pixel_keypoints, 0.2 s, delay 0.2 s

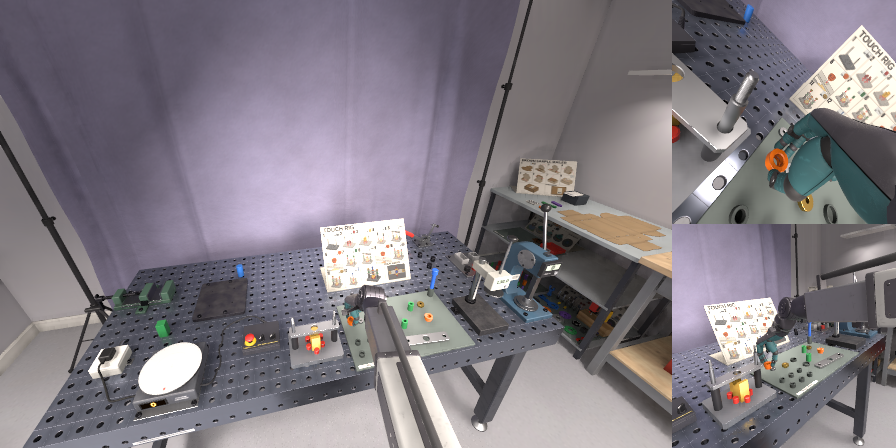R 60 360 1031, 0 89 46, -35 -43 83, 25, tips 15 24 122, 24 64 123, 6 63 123, -8 29 65, -17 30 57. Base. Camera 1720, 0 -88 -47

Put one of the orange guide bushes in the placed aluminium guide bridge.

R498581490499622497496615485t501519495i499491498m500491496r500500497l500500500
